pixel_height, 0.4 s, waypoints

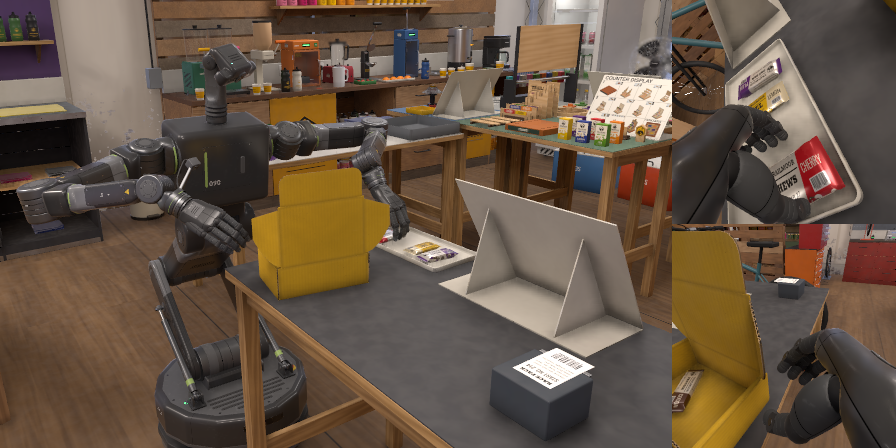R -236 494 1353, 61 75 25, 58 -21 -79, 44, tips 15 18 124, 21 76 125, 4 77 126, -13 76 122, -28 79 109. L 139 616 1715, 0 100 1, -63 0 77, 70, tips 15 -4 124, 21 -89 125, 4 -89 125, -12 -90 121, -27 -90 109. Base. Camera 643, -1 32 95, 100 2 0

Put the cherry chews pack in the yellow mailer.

R237237149500500500501t500500500i500500500r500500500l500500500 L388234023500500500501t500500500i500500500m500500500r500500500l500498500 B500500500
